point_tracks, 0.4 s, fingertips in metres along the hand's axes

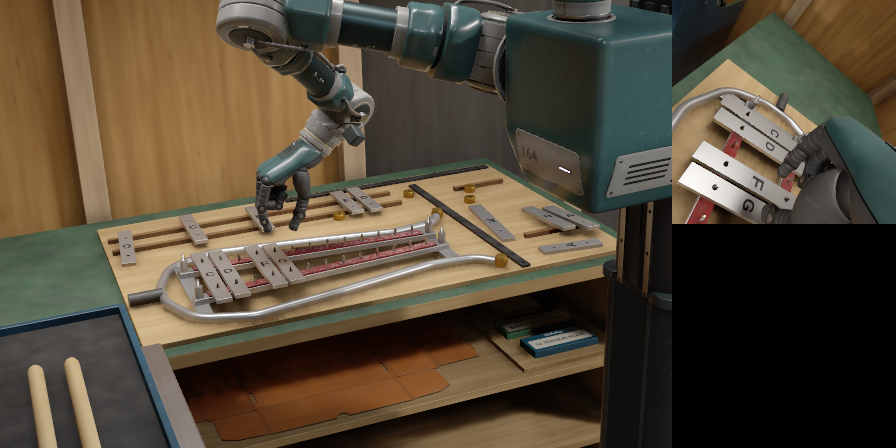R -91 -1 1620, -6 94 33, -95 5 -32, 16, tips 15 25 124, 15 68 126, 7 43 74, -10 40 66, -21 39 60. Base. Camera 692, -5 -93 -37
0: (282.9, 151.6, 1.581)
1: (290.0, 221.9, 1.626)
2: (268.9, 223.0, 1.615)
3 thumb: (0.015, 0.025, 0.124)
4 index: (0.015, 0.068, 0.126)
5 middle: (0.007, 0.043, 0.074)
6 ring: (-0.010, 0.040, 0.066)
7 little: (-0.021, 0.039, 0.060)
base: (0.000, 0.000, 0.000)

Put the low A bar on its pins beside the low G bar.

0: (281.0, 124.8, 1.564)
1: (288.2, 196.6, 1.609)
2: (267.0, 197.5, 1.598)
5 middle: (0.006, 0.043, 0.074)
7 little: (-0.021, 0.039, 0.059)
